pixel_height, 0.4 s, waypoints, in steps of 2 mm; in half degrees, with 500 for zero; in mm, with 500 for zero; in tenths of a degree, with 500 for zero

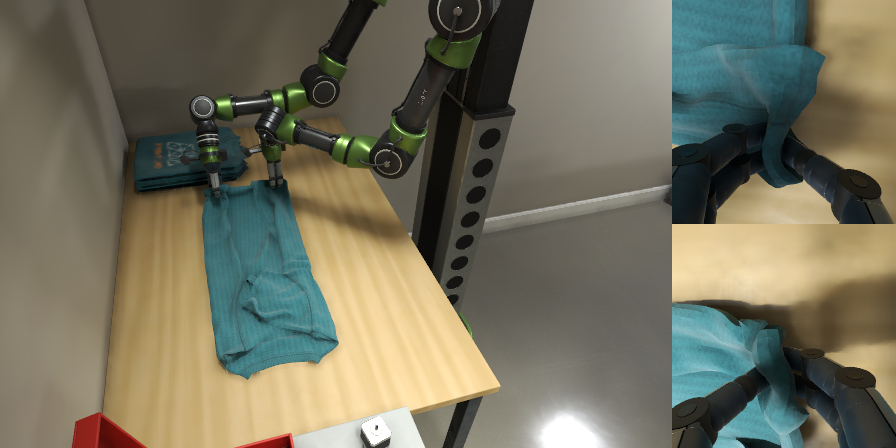R -348 836 1153, 0 100 -5, -28 5 96, 2, tips 0 -15 144, 12 4 147, -12 6 147. L -181 835 1207, 2 100 -5, -28 5 96, 1, tips 0 3 145, 12 -17 146, -12 -14 146. Base. Camera 1716, 1 64 77, 100 -1 0

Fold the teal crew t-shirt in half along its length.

R215189442500500500498t500531481i500473484m500473484 L273179443500500500499t500469477i500526488m500526487 B500500500
